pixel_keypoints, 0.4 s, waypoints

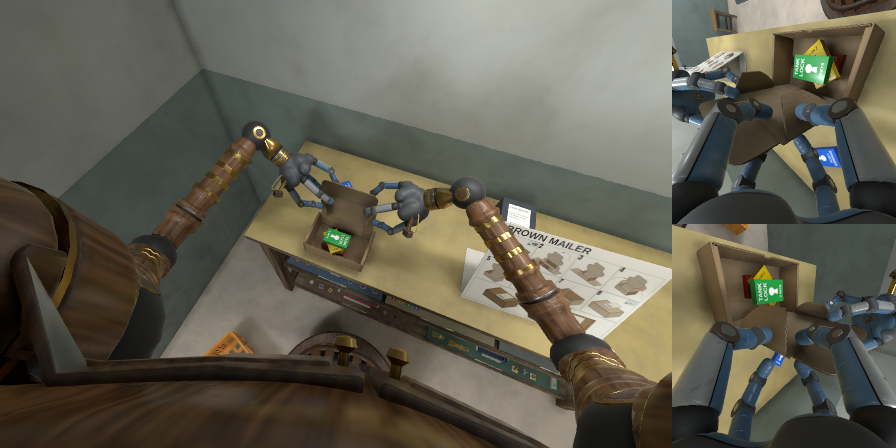R 123 -43 865, -72 12 68, -18 -98 -2, 53, tips 0 -37 179, 34 2 178, 0 36 179, -36 0 179. L -31 -91 893, 70 57 43, -68 71 17, 52, tips 0 36 179, 35 -1 179, 0 -36 179, -35 0 178. Base. Camera 916, 0 -49 -87

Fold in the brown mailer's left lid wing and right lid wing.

R570470502538493501535464501t500502499i501499501m500500500r500500500 L463423501485468500497448501t500498499i501501500m500499499r499500500 B500500500
